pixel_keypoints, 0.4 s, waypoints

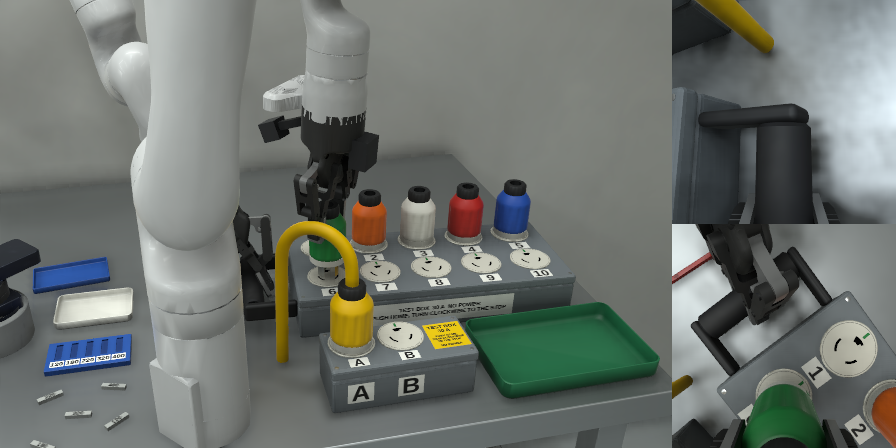R -11 -9 901, -6 87 49, 46 -41 78, 47. L -115 82 965, 45 87 20, -89 44 7, 29. Camera 557, 0 -89 -46

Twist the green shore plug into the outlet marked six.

R497360501480506505501478497 L371479505406600504419590506
